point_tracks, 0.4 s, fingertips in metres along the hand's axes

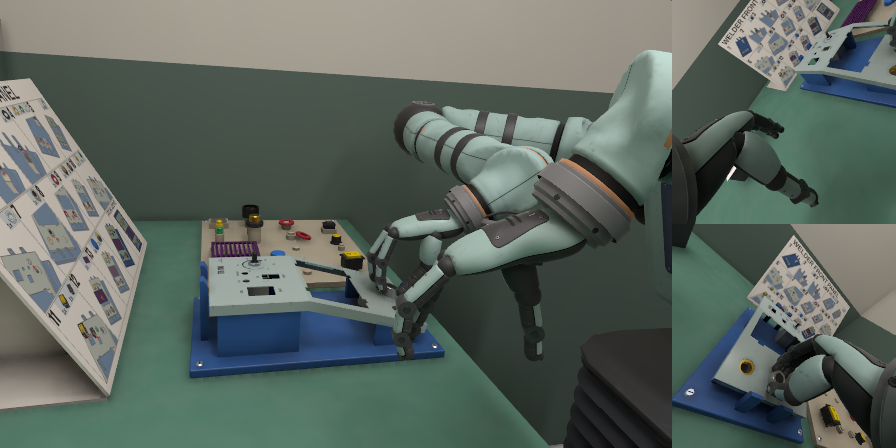R 70 77 618, -34 92 21, -94 -33 -6, 13, tips 14 26 104, 21 51 105, 6 53 106. L 101 91 376, -7 95 30, 100 7 1, 81, tips 13 10 103, 17 -88 105, 3 -88 105. Base. Camera 294, 7 -95 -29
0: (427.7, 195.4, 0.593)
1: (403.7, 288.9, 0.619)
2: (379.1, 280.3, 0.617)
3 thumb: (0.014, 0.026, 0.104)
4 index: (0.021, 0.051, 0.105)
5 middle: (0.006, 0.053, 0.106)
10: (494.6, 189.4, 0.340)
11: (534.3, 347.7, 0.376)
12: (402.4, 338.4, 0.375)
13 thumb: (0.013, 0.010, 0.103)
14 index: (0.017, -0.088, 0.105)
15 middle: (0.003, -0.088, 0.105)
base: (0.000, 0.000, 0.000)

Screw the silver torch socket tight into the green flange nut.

0: (428.2, 195.0, 0.593)
1: (404.3, 287.5, 0.623)
2: (379.6, 280.8, 0.614)
3 thumb: (0.014, 0.025, 0.104)
4 index: (0.021, 0.052, 0.105)
5 middle: (0.005, 0.054, 0.105)
10: (494.9, 189.4, 0.340)
11: (534.5, 347.8, 0.376)
12: (402.6, 338.4, 0.375)
